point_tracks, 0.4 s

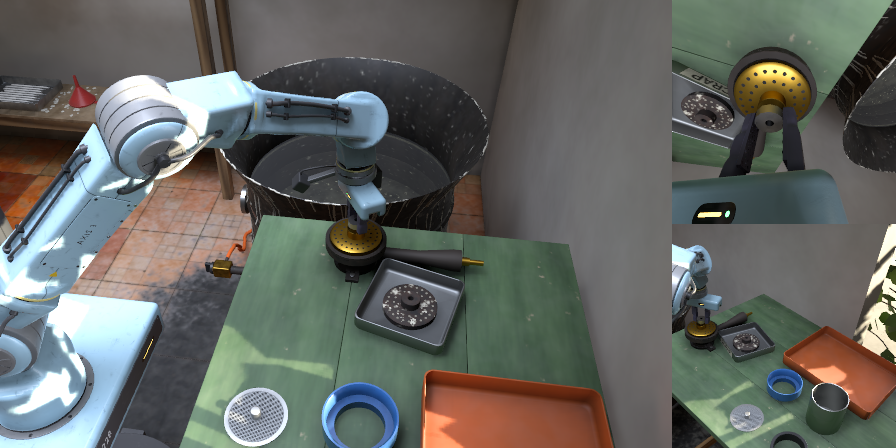R 32 -16 1001, 0 74 67, -38 -62 69, 28. Camera 759, 0 -74 -67
0: (354.7, 158.2, 0.921)
1: (358.8, 222.4, 0.985)
2: (347.7, 205.9, 1.018)

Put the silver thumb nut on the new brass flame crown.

0: (361.5, 159.3, 0.922)
1: (356.7, 218.4, 0.996)
2: (361.9, 211.8, 1.009)
